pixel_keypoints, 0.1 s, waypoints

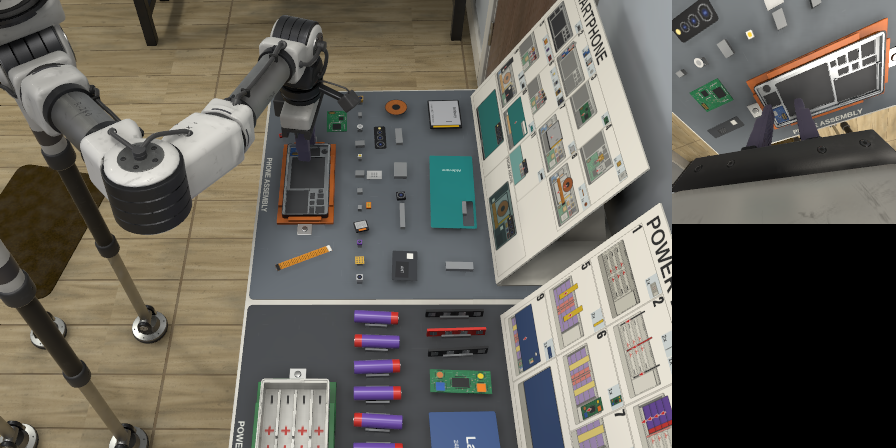R -50 -134 1243, 4 61 79, -19 78 -60, 30. Base. Camera 936, -4 -61 -79

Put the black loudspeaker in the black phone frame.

R490348461502414462483440466 B500500500
